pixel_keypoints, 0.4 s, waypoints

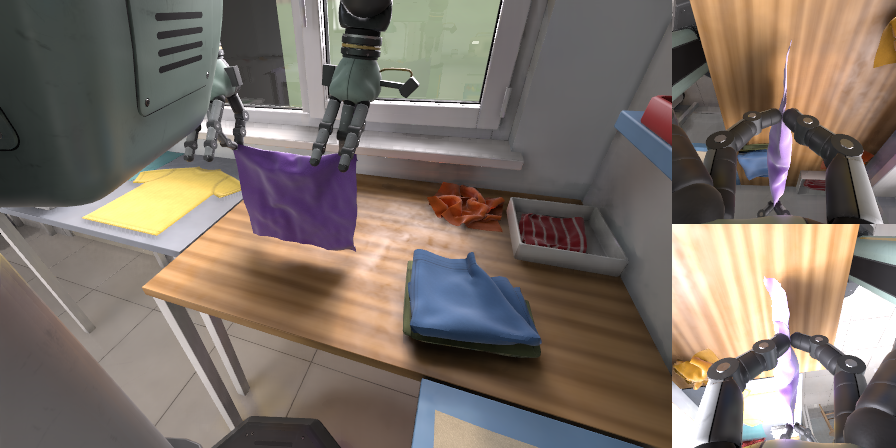R 24 -129 542, -9 85 53, -34 47 -81, 0, tips 0 -3 141, 23 103 129, 0 13 144, -23 102 129. L -202 -167 616, 15 82 55, 35 -56 75, 0, tips 0 8 143, 23 -102 129, 0 -10 144, -23 -103 129. Base. Camera 482, -5 -81 -58

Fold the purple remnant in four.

R518259475512373474509377473t500511494i500500500m500488496r500500500 L372261472397360472393364478t500496499i500501500m500504498r500500500 B500500500
